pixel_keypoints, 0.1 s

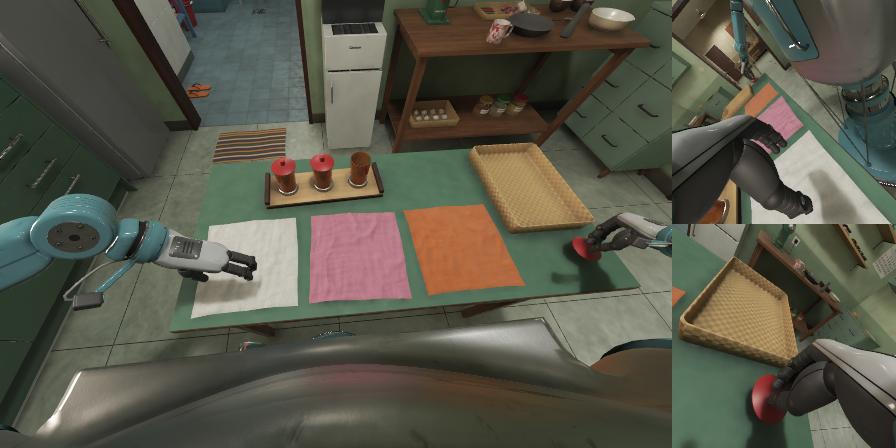R 642 49 555, 0 51 86, 43 -78 46, 4, tips 16 36 125, 21 53 125, 4 58 126. L -222 104 452, 0 50 86, -100 8 -5, 75, tips 15 -1 124, 21 -91 125, 4 -92 125. Base. Camera 1345, 0 -51 -86

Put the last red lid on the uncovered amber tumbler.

R829476447766524460765515454t500508497i499497499m500495498 L358540500364579500415572500t500500500i500501500m500500500 B500500500
